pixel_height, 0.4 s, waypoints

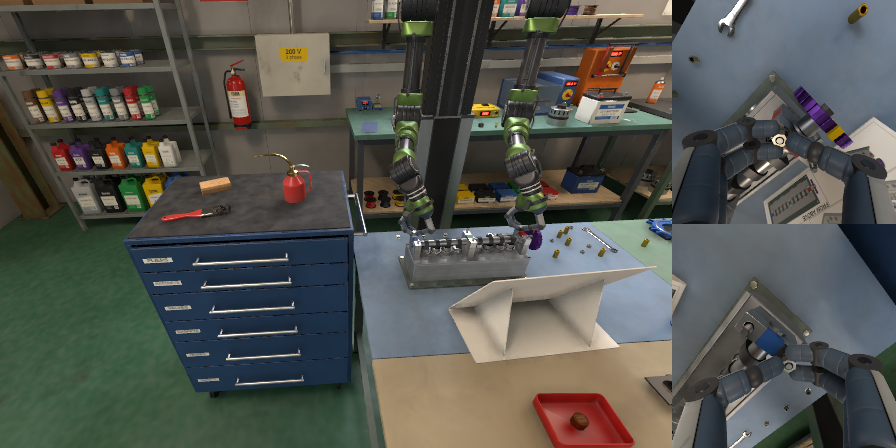R 261 648 895, 0 100 1, -77 -1 63, 2, tips 0 -9 128, 12 10 130, -12 12 131. L 631 648 917, -1 100 2, 68 2 -73, 3, tips 0 10 128, 12 -12 131, -12 -7 128. Base. Camera 802, -1 56 83, 100 2 0

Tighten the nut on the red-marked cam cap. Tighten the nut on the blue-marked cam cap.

R414234153498584500498t500507496i500496498m500491496 L519229153497586501497t500494496i500510495m500502499 B500500500
